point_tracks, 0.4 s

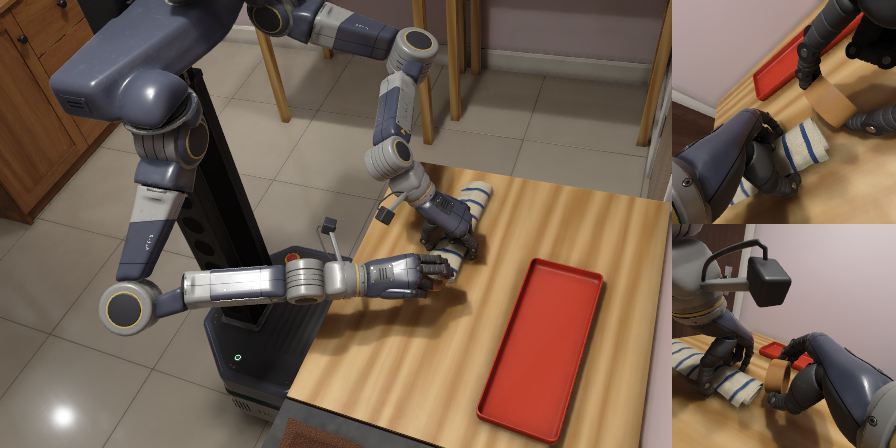R 174 91 1193, 72 18 67, 69 -27 -67, 49, tips 15 12 124, 24 76 126, 6 77 125, -10 42 56, -22 42 51. L 224 55 1287, 16 66 73, -90 -21 38, 45, tips 15 -5 121, 15 -87 121, 6 -44 74, -10 -40 66, -21 -39 60. Base. Camera 1027, -16 -66 -73
0: (386.3, 264.0, 1.113)
1: (415.9, 277.2, 1.216)
2: (445.8, 268.7, 1.170)
3: (0.015, 0.012, 0.124)
4: (0.024, 0.076, 0.126)
5: (0.006, 0.077, 0.125)
6: (-0.010, 0.042, 0.056)
7: (-0.022, 0.042, 0.051)
10: (447.2, 209.3, 1.200)
11: (433.3, 247.1, 1.300)
12: (465.3, 254.6, 1.275)
13: (0.015, -0.005, 0.121)
14: (0.015, -0.087, 0.121)
15: (0.006, -0.044, 0.074)
16: (-0.010, -0.040, 0.066)
17: (-0.021, -0.039, 0.060)
base: (0.000, 0.000, 0.000)

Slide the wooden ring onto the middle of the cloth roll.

0: (386.6, 264.2, 1.113)
1: (419.3, 276.6, 1.211)
2: (442.8, 269.9, 1.175)
3: (0.016, 0.030, 0.122)
4: (0.022, 0.066, 0.124)
5: (0.006, 0.068, 0.123)
6: (-0.010, 0.043, 0.056)
10: (447.6, 212.5, 1.207)
11: (438.9, 250.9, 1.304)
12: (460.2, 256.0, 1.287)
13: (0.016, -0.020, 0.107)
14: (0.017, -0.071, 0.108)
